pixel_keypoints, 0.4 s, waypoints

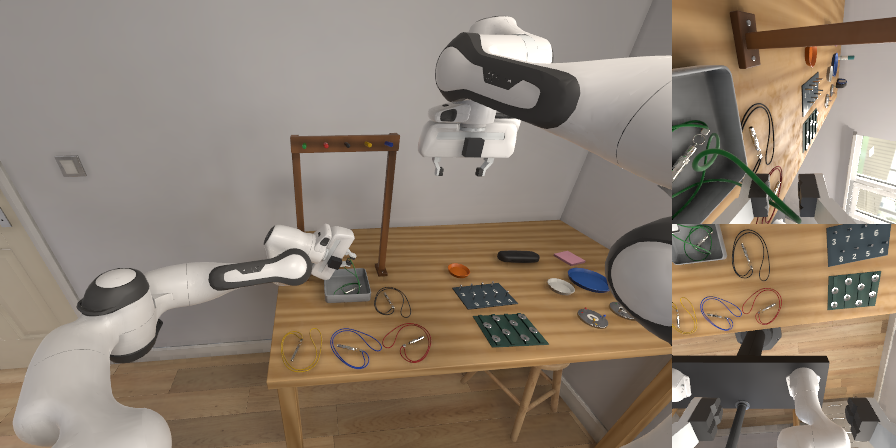R 287 -124 662, 0 88 48, 100 2 -4, 80. L 47 120 962, 89 31 34, 44 -78 -45, 18. Camera 692, 0 -88 -48

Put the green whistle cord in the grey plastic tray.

R634337500 L480541505515542495512555497
